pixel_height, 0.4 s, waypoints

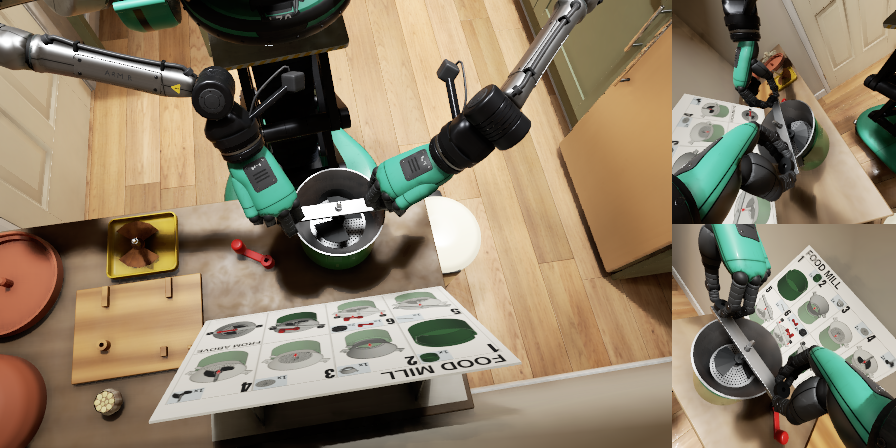R -82 661 274, 1 100 0, 53 0 -85, 17, tips 15 31 124, 24 61 125, 6 65 125, -10 43 56, -22 41 51. L 94 660 302, 1 100 0, 96 -1 27, 17, tips 16 -31 124, 23 -63 125, 5 -64 124, -10 -42 56, -22 -42 51. Base. Camera 800, 0 93 36, 100 0 0

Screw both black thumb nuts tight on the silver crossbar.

R283211140500601499486t502517494i498491497m501490496r500500500l501500501 L393194140501600500486t500484495i499506498m501509497r500500500l501501501 B500500500
